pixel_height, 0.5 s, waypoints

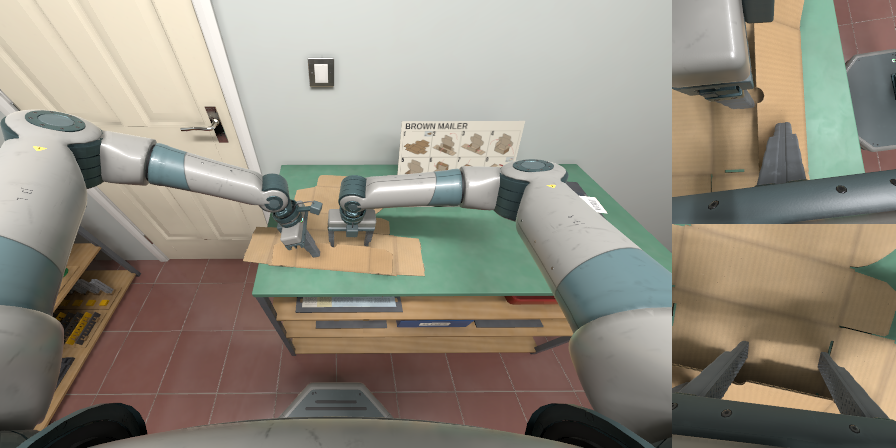R 44 652 463, 0 99 15, 100 0 0, 100. L -64 626 410, 31 95 -1, 0 -1 -100, 0. Base. Head 0 50. Camera 668, 0 77 64, 100 0 0

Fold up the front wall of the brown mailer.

R349244007499499500501 L313254062499499503500 B500500500
